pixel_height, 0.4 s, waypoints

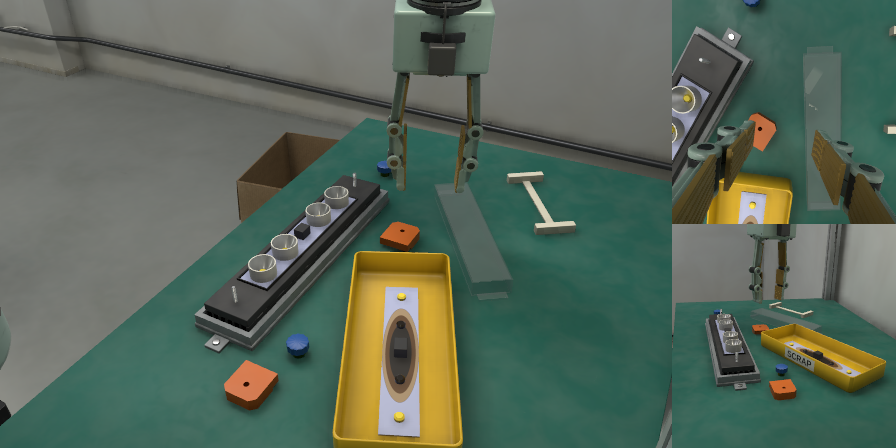R 116 465 787, -2 100 0, 99 2 -11, 70. Camera 578, -2 57 82, 100 4 0

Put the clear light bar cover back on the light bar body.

R471195078500479498500
